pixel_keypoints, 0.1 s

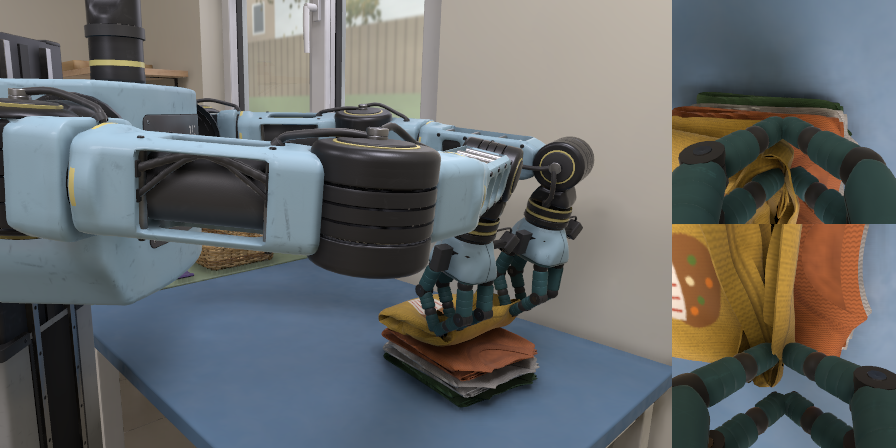R 151 134 732, -14 91 40, 53 41 -74, 0, tips 18 -10 129, 19 6 128, -19 5 128, -19 -5 128. L 276 118 813, -14 91 39, 53 41 -74, 0, tips 19 4 132, 19 -6 132, -19 -7 130, -19 9 130. Base. Camera 392, 1 -98 -21

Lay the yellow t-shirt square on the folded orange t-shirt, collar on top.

R630528500599634511621659488t500486502i500518503m500519503r500481503 L703508500690625491670605508t500517499i500481499m500483501r500515501 B500500500
